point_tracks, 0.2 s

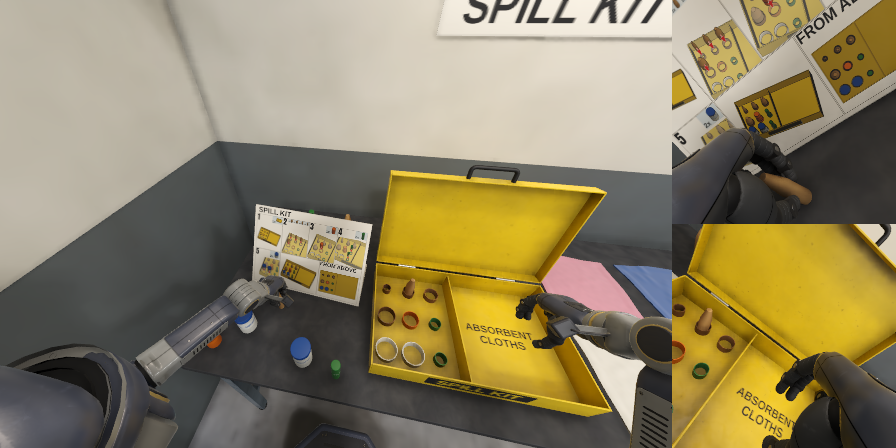R 429 229 493, 0 74 67, 17 -66 73, 46, tips 14 16 124, 24 77 126, 7 77 126, -10 40 66, -22 39 60. L -193 259 766, 0 74 67, -17 66 -73, 11, tips 15 -33 124, 24 -60 125, 6 -58 125, -9 -40 61, -21 -40 55. Base. Head 10 42. Camera 754, 0 -74 -67
0: (568.6, 299.3, 0.412)
1: (537.5, 342.9, 0.469)
2: (523.6, 312.9, 0.517)
3: (0.014, 0.016, 0.124)
4: (0.024, 0.077, 0.126)
5: (0.007, 0.077, 0.126)
6: (-0.010, 0.040, 0.066)
7: (-0.022, 0.039, 0.060)
10: (271.7, 278.5, 0.685)
11: (276.8, 303.0, 0.754)
12: (280.0, 294.7, 0.777)
13: (0.015, -0.033, 0.124)
14: (0.024, -0.060, 0.125)
15: (0.006, -0.058, 0.125)
16: (-0.009, -0.040, 0.061)
17: (-0.021, -0.040, 0.055)
base: (0.000, 0.000, 0.000)
head: (0.176, 0.735)

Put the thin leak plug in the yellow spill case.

0: (568.6, 299.3, 0.412)
1: (537.4, 342.9, 0.469)
2: (523.6, 313.0, 0.516)
3: (0.014, 0.017, 0.124)
10: (271.5, 277.9, 0.683)
11: (277.2, 301.0, 0.756)
12: (279.3, 295.7, 0.771)
13: (0.016, -0.045, 0.120)
14: (0.023, -0.052, 0.122)
15: (0.006, -0.053, 0.123)
16: (-0.010, -0.041, 0.058)
17: (-0.021, -0.040, 0.053)
